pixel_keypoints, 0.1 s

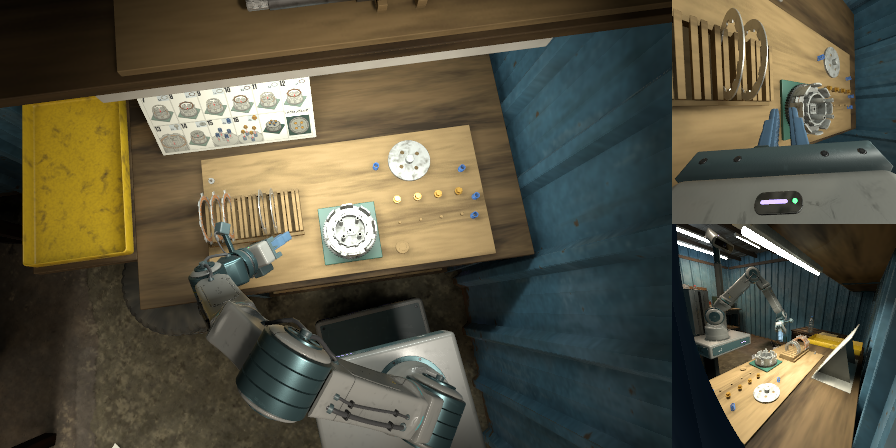R -124 34 1012, 54 -37 76, 72 -27 -64, 13. Base. Camera 1128, 0 -19 -98

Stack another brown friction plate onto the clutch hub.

R405543481431517491442511495 B500500500
